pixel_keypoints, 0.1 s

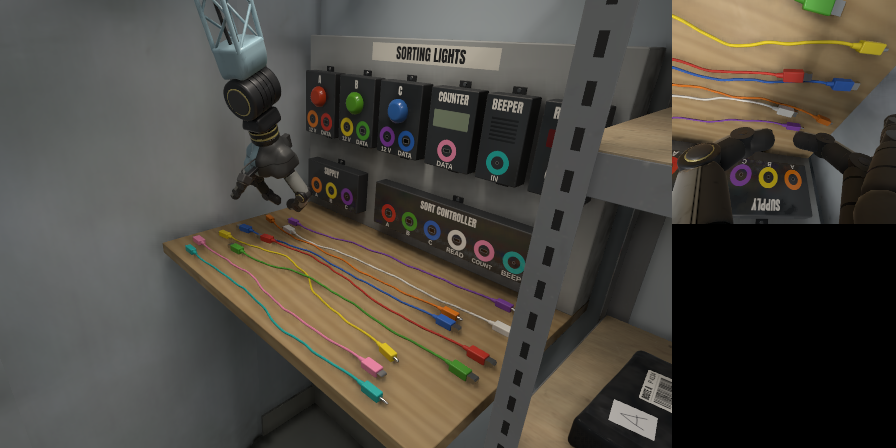R -119 -46 1012, 14 73 67, -83 -27 48, 22, tips 0 -24 158, 30 125 157, 0 21 160, -30 125 157. Camera 447, 3 -92 -40

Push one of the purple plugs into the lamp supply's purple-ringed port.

R440405503454471510441466501t500500500i500499501m500500500r500500500
